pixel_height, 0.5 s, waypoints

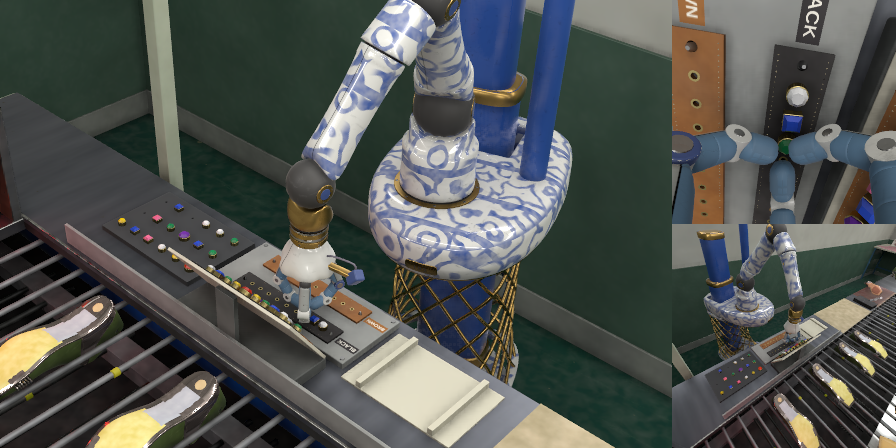R -29 1049 1248, -3 100 3, -90 -1 -44, 10, tips 0 -14 131, 11 6 131, -11 5 132. Base. Camera 1068, 1 57 82, 100 -2 0

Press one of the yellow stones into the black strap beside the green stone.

R228256032501500500512t500495501i505503501m495504501 B500500500
